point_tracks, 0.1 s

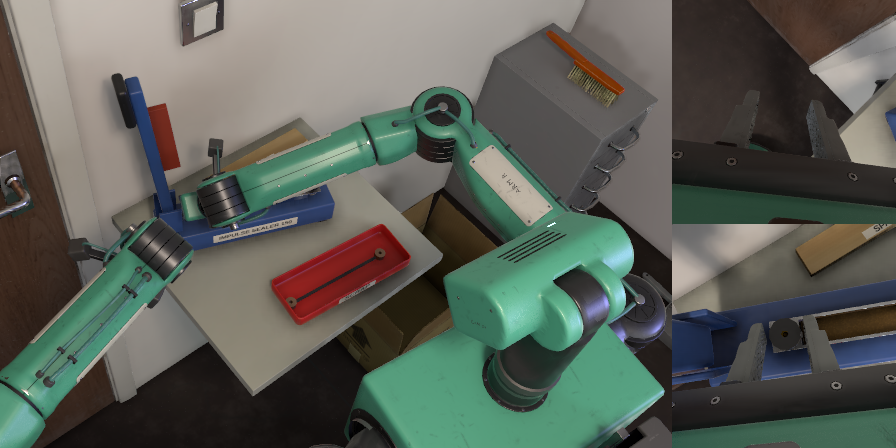R -241 -39 1389, -29 0 96, 93 -22 29, 36. L -345 125 1151, -52 42 74, 24 -76 60, 46. Base. Camera 1216, 12 -58 -80
0: (214.9, 200.3, 1.275)
1: (191.0, 205.4, 1.381)
2: (220.4, 199.2, 1.397)
10: (136.5, 275.3, 1.061)
11: (120.4, 286.7, 1.170)
12: (102.6, 322.0, 1.131)
base: (0.000, 0.000, 0.000)

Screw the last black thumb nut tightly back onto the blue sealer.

0: (228.4, 194.4, 1.285)
1: (193.4, 208.9, 1.377)
2: (218.1, 194.9, 1.403)
10: (136.4, 275.4, 1.061)
11: (120.4, 286.8, 1.170)
12: (102.6, 322.1, 1.131)
